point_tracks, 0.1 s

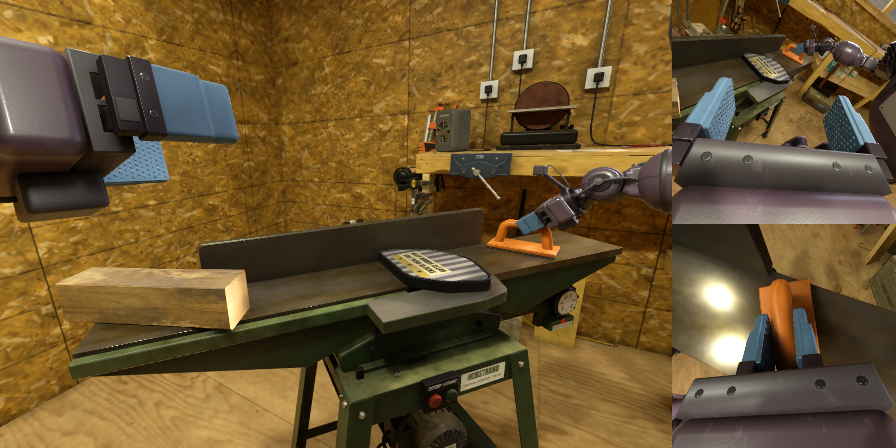R 477 3 777, -56 49 67, 67 -22 71, 22. L -121 -64 235, 58 -16 80, 78 -17 -60, 94. Camera 290, -4 -96 -26
0: (576.9, 198.2, 0.697)
1: (523.2, 226.0, 0.763)
2: (527.1, 222.2, 0.792)
10: (-89.1, 123.5, 0.139)
11: (217.1, 109.8, 0.201)
12: (145.0, 160.9, 0.269)

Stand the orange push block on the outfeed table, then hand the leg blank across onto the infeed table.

0: (578.3, 194.3, 0.693)
1: (525.2, 221.6, 0.767)
2: (527.1, 219.8, 0.781)
10: (-83.3, 123.0, 0.141)
11: (218.9, 112.9, 0.204)
12: (144.6, 163.2, 0.271)
